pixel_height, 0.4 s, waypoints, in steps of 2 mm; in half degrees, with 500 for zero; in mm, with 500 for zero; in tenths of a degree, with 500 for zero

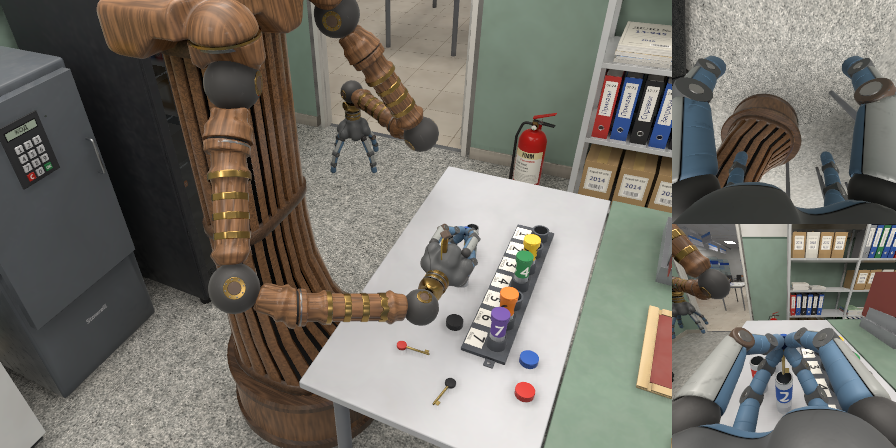R 270 949 1154, 50 -1 87, 61 71 -35, 7, tips 0 -13 176, 15 0 176, 0 14 176, -15 0 176. L 0 1186 1952, 0 100 0, 77 0 63, 195, tips 0 110 179, 110 0 179, 0 -110 179, -110 0 179. Base. Camera 1937, -4 61 79, 100 6 0

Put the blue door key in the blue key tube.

R462244477500500500493t500519487i469499476m500471478r531500476 L354157375 B500500500
